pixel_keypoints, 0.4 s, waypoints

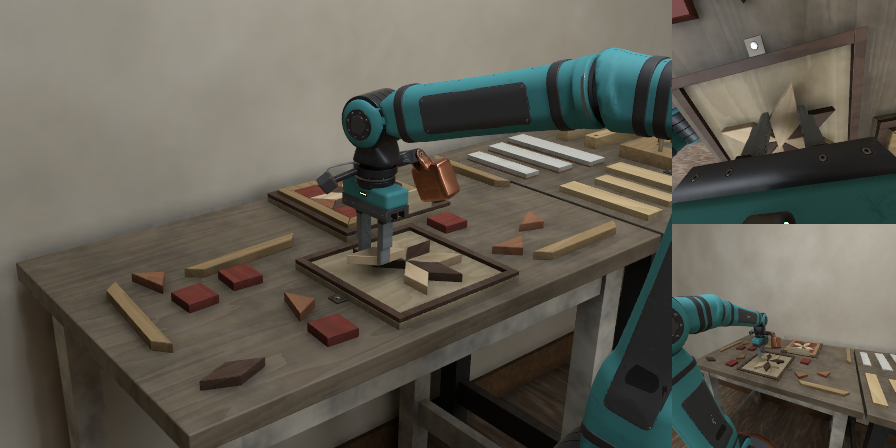R 62 45 1364, 0 92 38, -61 -30 73, 37. Base. Camera 615, 0 -92 -38

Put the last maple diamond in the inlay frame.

R538452507546561509528546504 B500500500
